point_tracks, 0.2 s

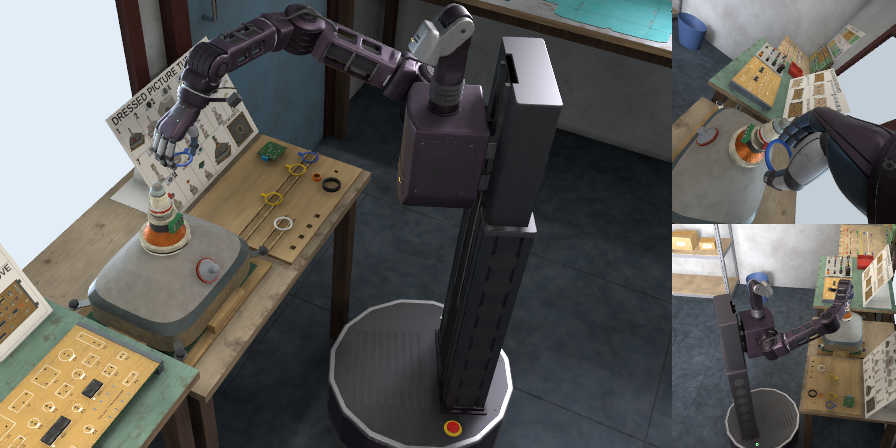R -310 -132 1573, -7 71 70, -64 50 -58, 41, tips 12 11 104, 17 64 105, 3 65 106, -10 68 102, -23 61 92. Base. Camera 2067, 3 -72 -70
0: (176.2, 108.7, 1.489)
1: (192.1, 150.5, 1.590)
2: (169.1, 164.4, 1.555)
3: (0.012, 0.011, 0.104)
4: (0.017, 0.064, 0.105)
5: (0.003, 0.065, 0.106)
6: (-0.010, 0.068, 0.102)
7: (-0.023, 0.061, 0.092)
base: (0.000, 0.000, 0.000)

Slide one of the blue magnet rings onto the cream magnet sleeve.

0: (158.0, 113.4, 1.448)
1: (173.5, 158.3, 1.544)
2: (152.8, 167.2, 1.521)
3: (0.012, 0.016, 0.104)
4: (0.018, 0.062, 0.105)
5: (0.003, 0.063, 0.105)
6: (-0.011, 0.068, 0.102)
7: (-0.023, 0.060, 0.092)
